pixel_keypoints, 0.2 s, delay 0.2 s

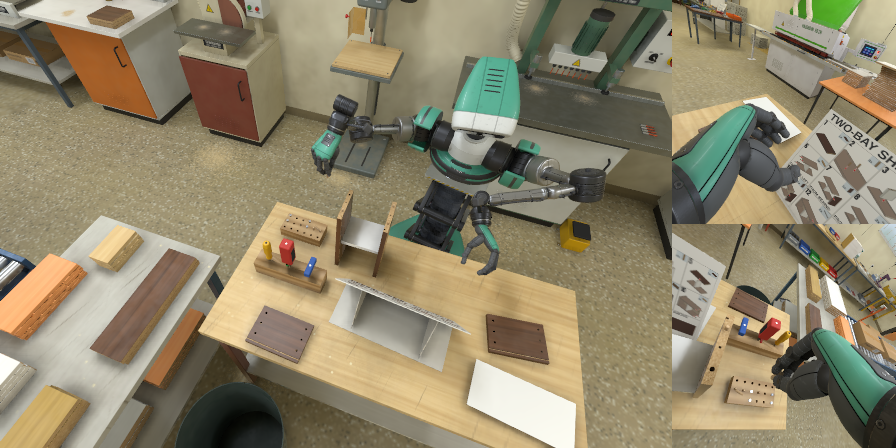R -28 -181 1167, -4 60 80, -60 62 -50, 0, tips 15 39 125, 24 51 126, 6 51 126, -9 41 62, -21 40 56. L 436 134 1084, -56 82 9, -70 -53 48, 42, tips 15 -18 124, 21 -75 126, 3 -75 125, -13 -76 122, -28 -78 109. Base. Camera 1209, 3 -60 -80

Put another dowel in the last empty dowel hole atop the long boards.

R514393490512430491510435490t500504499i499497499m500498499r500499501l500500500 L657515500625552502644571498t500501500i500500500m500499500r500501500l500501500
